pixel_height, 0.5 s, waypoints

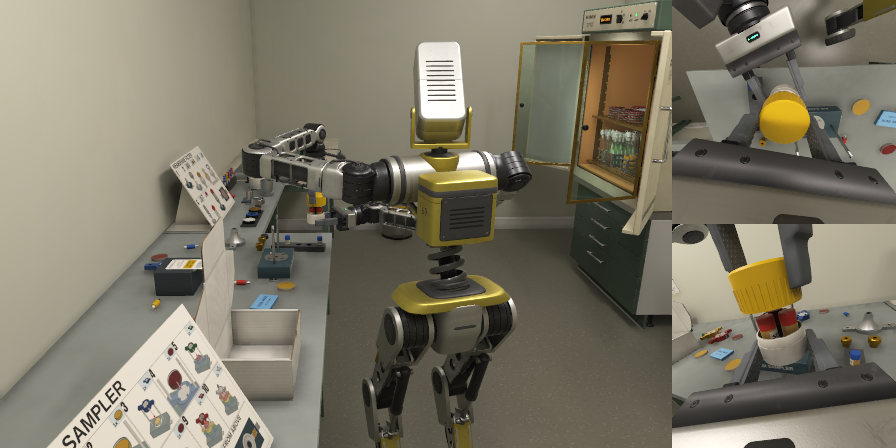R -73 550 1790, -94 0 -35, -35 0 94, 57. L -71 473 1791, 0 100 0, -27 1 -96, 60. Base. Camera 687, 0 30 95, 100 1 0

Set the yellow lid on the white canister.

R315219138500500500490 L315200201500500500490 B500500500
